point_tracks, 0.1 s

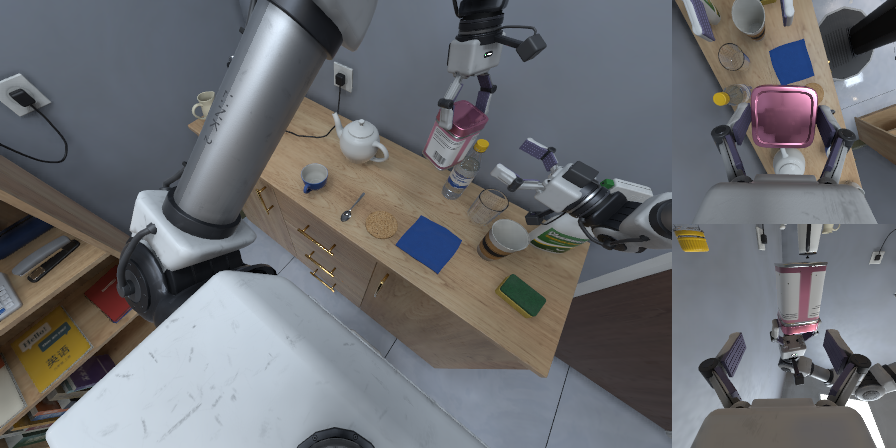R 348 -138 499, -64 -66 39, -77 56 -32, 96. L 257 -213 500, 16 74 65, -89 40 -24, 81. Camera 673, 0 -50 -87
0: (568.7, 190.5, 0.452)
1: (523.5, 140.9, 0.517)
2: (492.1, 168.2, 0.480)
10: (475.3, 45.2, 0.422)
11: (443.1, 124.7, 0.489)
12: (481.3, 110.0, 0.512)

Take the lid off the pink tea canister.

0: (564.5, 188.9, 0.455)
1: (520.2, 139.8, 0.520)
2: (488.7, 166.8, 0.483)
10: (497.5, 41.1, 0.406)
11: (471.5, 123.1, 0.474)
12: (496.5, 106.7, 0.498)
